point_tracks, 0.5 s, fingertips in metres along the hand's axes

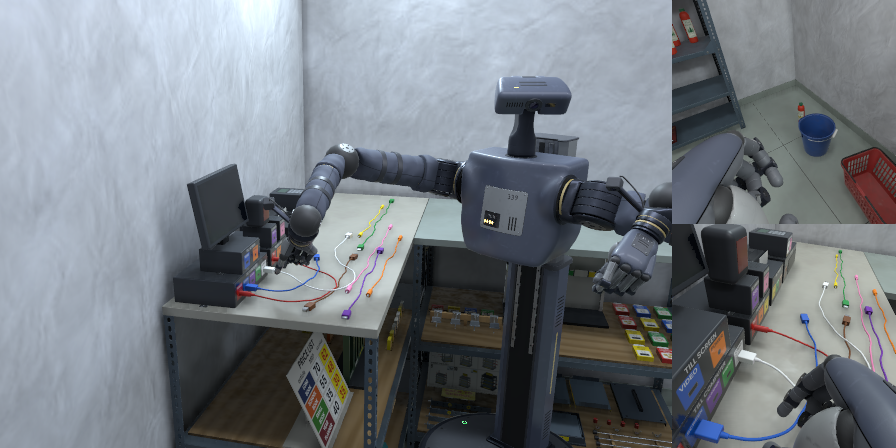R -138 109 1521, -47 78 40, 33 -27 90, 14, tips 15 27 124, 15 67 125, 6 43 74, -10 40 66, -21 39 60. L 492 124 1132, -45 77 46, 43 -26 86, 15, tips 17 -26 106, 17 -68 108, 7 -44 74, -10 -40 66, -21 -39 60. Base. Camera 636, 0 -96 -29
0: (302.1, 229.2, 1.472)
1: (278.3, 267.8, 1.505)
2: (283.7, 263.5, 1.536)
3 thumb: (0.015, 0.027, 0.124)
4 index: (0.015, 0.067, 0.125)
5 middle: (0.006, 0.043, 0.074)
6 ring: (-0.010, 0.040, 0.066)
7 little: (-0.021, 0.039, 0.060)
10: (635.8, 240.6, 1.077)
11: (593.3, 284.8, 1.147)
12: (592.3, 291.3, 1.117)
13 thumb: (0.017, -0.026, 0.106)
14 index: (0.017, -0.068, 0.108)
15 middle: (0.007, -0.044, 0.074)
16 ring: (-0.010, -0.040, 0.066)
17 little: (-0.021, -0.039, 0.060)
base: (0.000, 0.000, 0.000)

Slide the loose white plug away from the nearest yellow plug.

0: (302.1, 222.5, 1.467)
1: (278.5, 261.6, 1.501)
2: (284.0, 257.4, 1.531)
3 thumb: (0.015, 0.027, 0.125)
5 middle: (0.006, 0.044, 0.075)
10: (635.6, 240.4, 1.078)
11: (593.2, 284.5, 1.148)
12: (592.1, 291.1, 1.117)
16 ring: (-0.010, -0.040, 0.065)
base: (0.000, 0.000, -0.001)
